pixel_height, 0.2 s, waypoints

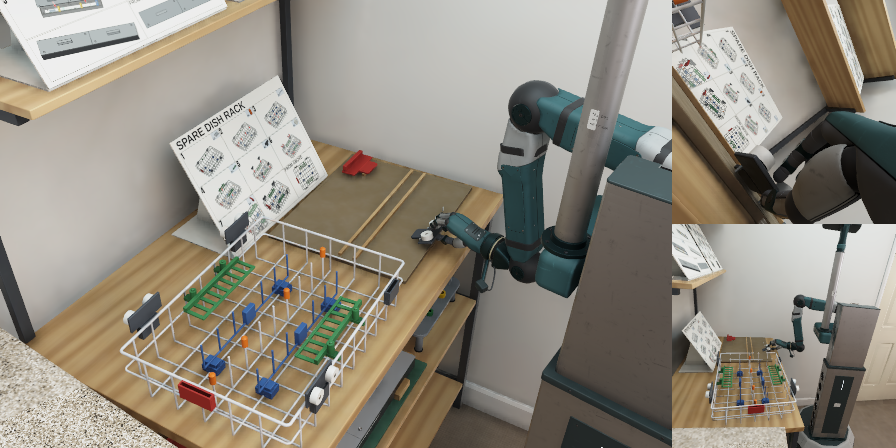R 239 959 1298, -47 57 67, -54 -79 29, 4, tips 16 33 124, 15 61 125, 6 44 75. Base. Camera 998, 0 58 81, 100 0 0

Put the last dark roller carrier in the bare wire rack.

R435230040501500502501t500499500i500501500m500500500 B500500500
